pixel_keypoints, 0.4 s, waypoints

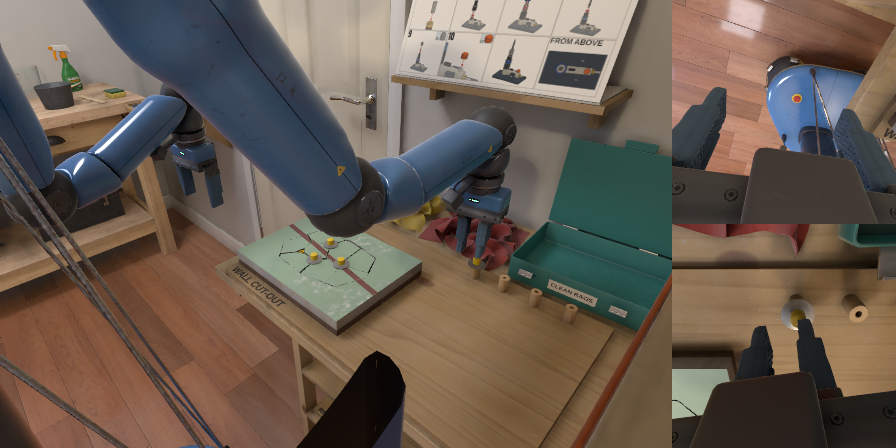R 253 42 777, 3 86 50, 81 28 -52, 24. L -304 -67 945, 4 86 50, 78 29 -56, 94. Base. Camera 1318, -4 -86 -50

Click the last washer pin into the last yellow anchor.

R650450498629531498653542498 L355380500 B500500500
